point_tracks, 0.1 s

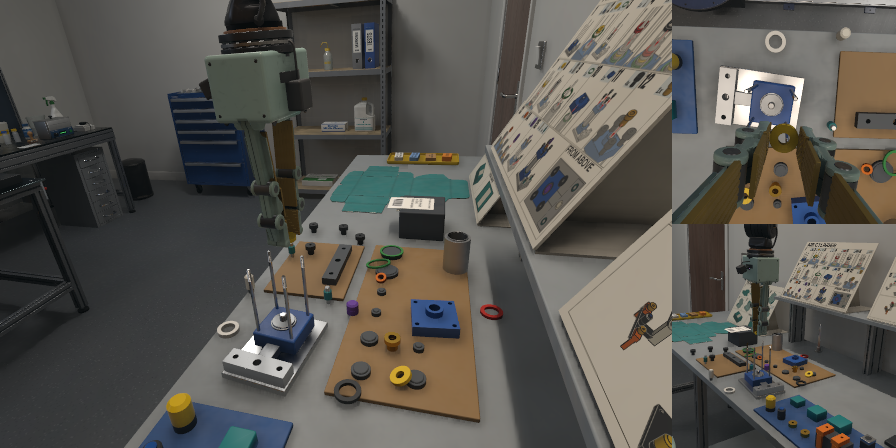R -79 2 576, 7 90 43, 36 -43 83, 30. Camera 1248, -5 -91 -42
0: (271.5, 145.8, 0.524)
1: (275.0, 231.4, 0.555)
2: (290.6, 217.2, 0.597)

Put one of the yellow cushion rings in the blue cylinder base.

0: (261.7, 155.8, 0.517)
1: (265.8, 241.0, 0.549)
2: (279.8, 228.8, 0.585)
